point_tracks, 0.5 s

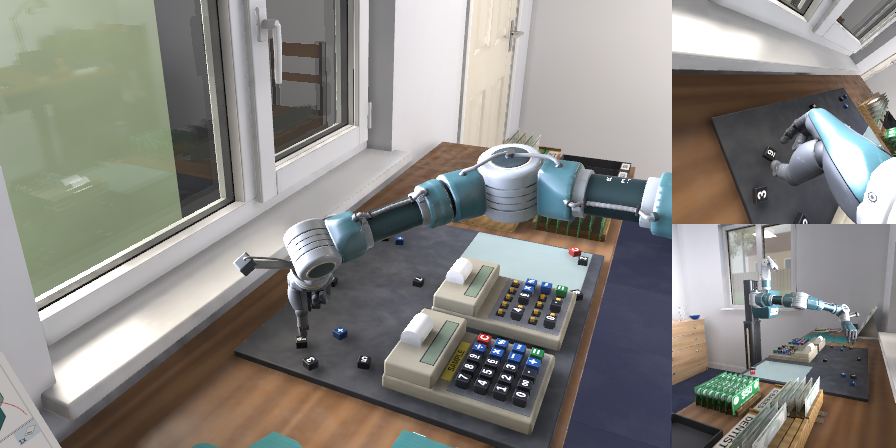R -59 174 1063, 1 91 41, -12 -40 91, 17, tips 15 24 124, 15 69 125, 6 44 74, -10 40 66, -21 39 59. Base. Camera 1413, -1 -91 -42
0: (298.6, 261.5, 1.014)
1: (301.9, 328.0, 1.046)
2: (300.4, 316.2, 1.080)
3: (0.015, 0.024, 0.124)
4: (0.015, 0.069, 0.125)
5: (0.006, 0.044, 0.074)
6: (-0.010, 0.040, 0.066)
7: (-0.021, 0.039, 0.059)
base: (0.000, 0.000, 0.000)

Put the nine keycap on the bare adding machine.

0: (296.8, 268.8, 1.020)
1: (300.2, 334.3, 1.053)
2: (299.3, 322.3, 1.087)
3: (0.015, 0.025, 0.124)
